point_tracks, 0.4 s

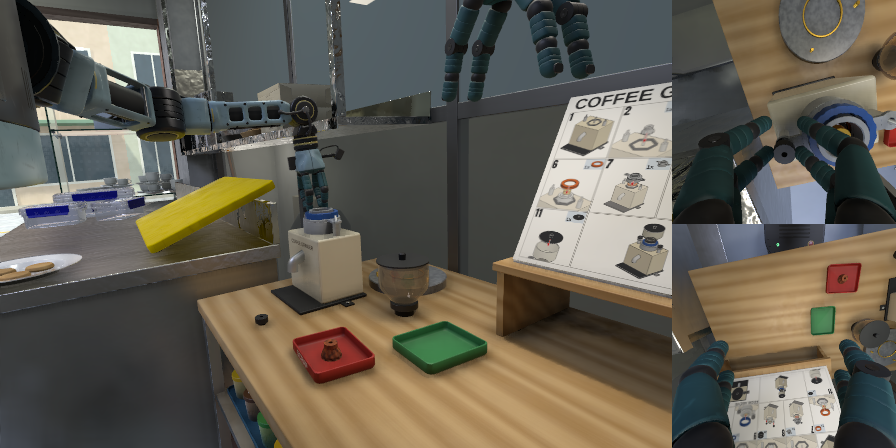R 171 -147 379, 6 98 18, -36 -15 92, 112, tips 19 -66 131, 19 66 131, -19 66 131, -19 -66 131. L -51 -48 932, 14 97 20, 27 16 -95, 25, tips 19 21 131, 19 -20 131, -19 -18 130, -19 19 131. Base. Camera 324, -6 -98 -18
0: (507.9, -56.4, 0.358)
1: (565.9, 60.4, 0.319)
2: (461.4, 88.7, 0.440)
3: (0.019, -0.066, 0.131)
4: (0.019, 0.066, 0.131)
5: (-0.019, 0.066, 0.131)
6: (-0.019, -0.066, 0.131)
10: (306.5, 154.5, 0.908)
11: (316.2, 204.5, 0.911)
12: (312.3, 202.4, 0.954)
13: (0.019, 0.021, 0.131)
14: (0.019, -0.020, 0.131)
15: (-0.019, -0.018, 0.130)
16: (-0.019, 0.019, 0.131)
base: (0.000, 0.000, 0.000)

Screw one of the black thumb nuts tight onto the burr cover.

0: (507.9, -56.6, 0.358)
1: (565.8, 60.3, 0.319)
2: (461.3, 88.6, 0.440)
10: (305.1, 154.7, 0.913)
11: (319.7, 203.2, 0.931)
12: (302.4, 203.1, 0.955)
13: (0.019, 0.023, 0.131)
14: (0.019, -0.023, 0.131)
15: (-0.019, -0.022, 0.130)
16: (-0.019, 0.021, 0.130)
